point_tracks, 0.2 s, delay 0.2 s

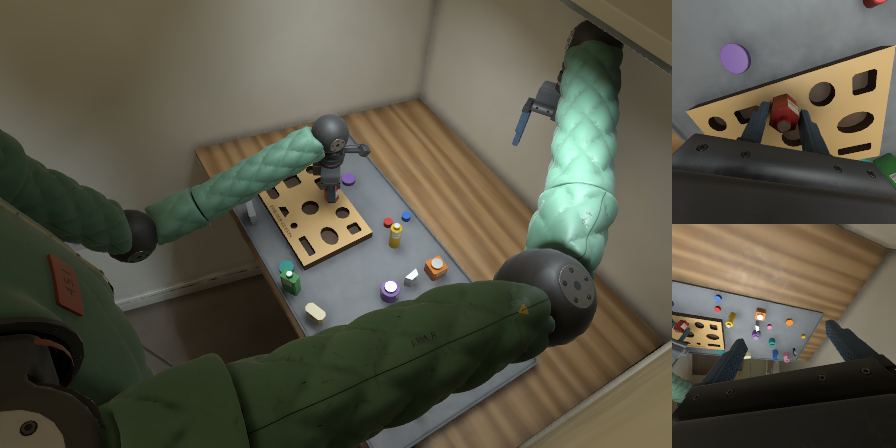R 417 -148 973, -10 75 65, 85 40 -33, 110. L -11 -89 1306, 1 57 82, -1 82 -57, 41. Camera 1085, -1 -57 -82
0: (571.6, 91.9, 0.895)
1: (514.3, 136.8, 0.995)
2: (579.8, 160.0, 0.952)
10: (329.8, 158.6, 1.207)
11: (330.5, 198.5, 1.288)
12: (330.8, 180.5, 1.323)

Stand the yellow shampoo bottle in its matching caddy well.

0: (571.5, 91.9, 0.895)
1: (514.3, 136.8, 0.995)
2: (579.8, 160.0, 0.952)
10: (329.7, 155.3, 1.198)
11: (330.4, 196.7, 1.277)
12: (330.7, 176.7, 1.315)
